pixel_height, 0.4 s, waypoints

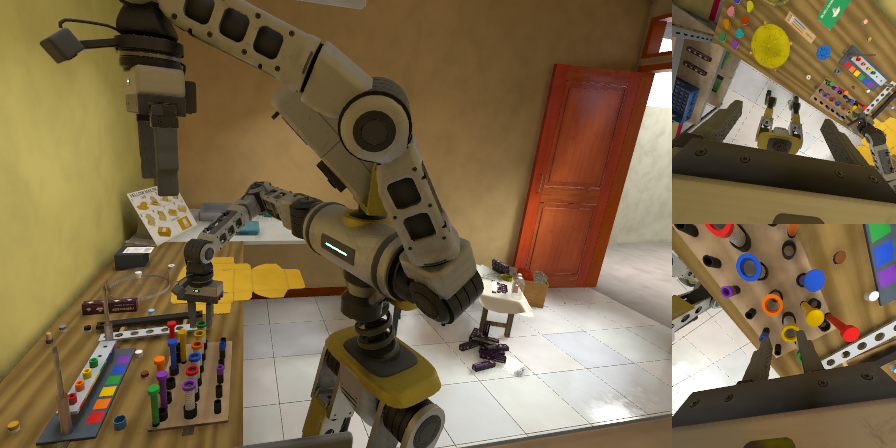R -338 566 927, -1 100 0, -100 -1 8, 35. L -213 81 456, 0 100 0, -56 0 83, 110. Base. Camera 693, 2 27 96, 100 -7 0

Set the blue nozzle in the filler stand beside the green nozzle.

R220331086499500500500 L157175611 B500500500
